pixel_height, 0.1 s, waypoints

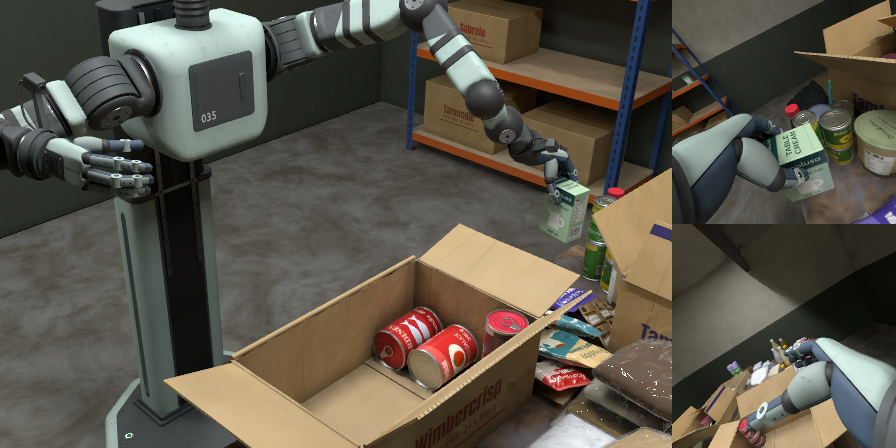R -247 414 934, 95 11 30, 31 -4 -95, 81, tips 13 -10 103, 18 89 104, 3 90 105, -11 90 102. L 441 684 1381, 36 90 -25, -68 7 -73, 40, tips 13 -13 104, 17 -65 106, 3 -68 105, -11 -71 102. Camera 879, 0 48 88, 100 0 0

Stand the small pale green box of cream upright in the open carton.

R139157464 L564168249500510500486t502477495i500514498m500507499r500501500
